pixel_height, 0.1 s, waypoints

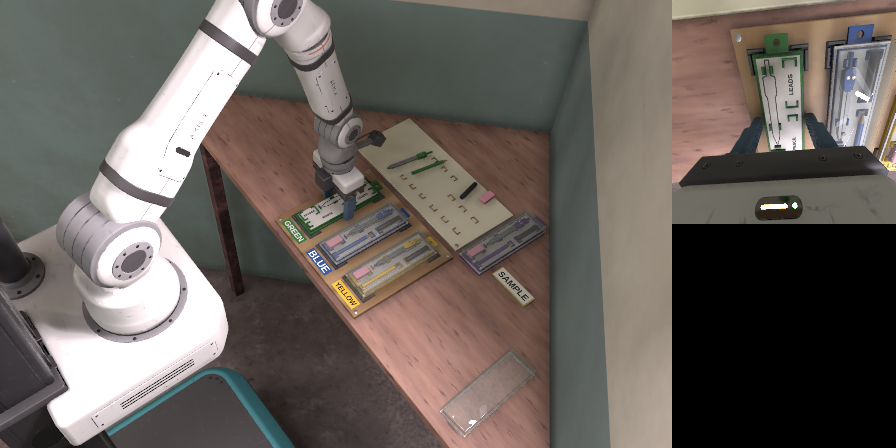R 2 1127 913, 0 100 0, 57 0 -82, 63. Base. Camera 1151, 0 80 61, 100 0 0

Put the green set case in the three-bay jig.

R337202023499500500503 B499500500
